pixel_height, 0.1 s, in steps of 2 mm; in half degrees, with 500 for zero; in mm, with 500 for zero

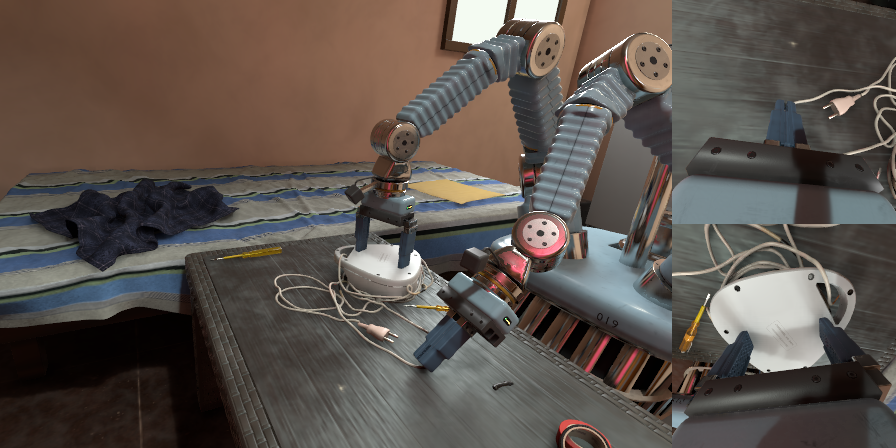R 112 306 712, 0 100 0, -75 0 66, 94. L 150 345 444, -66 71 -26, -37 0 93, 3. Camera 763, 2 33 94, 100 -6 0

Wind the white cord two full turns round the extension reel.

R383256225500529500501 L427357209500500500497
